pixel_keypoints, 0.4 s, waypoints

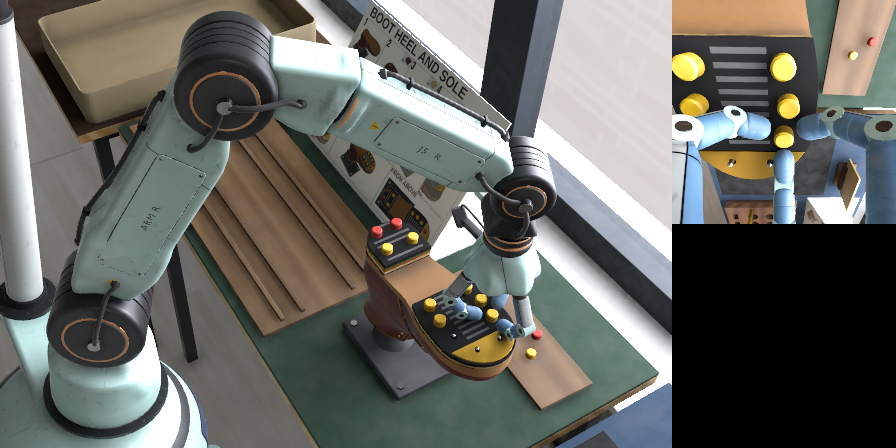R 207 124 1163, 0 70 72, 100 -1 1, 27, tips 0 -21 133, 18 10 133, -20 11 132. Base. Camera 1947, 1 -70 -72

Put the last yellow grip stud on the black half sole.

R685506499656598500687599499t500500500i501500500m501499500 B500500500
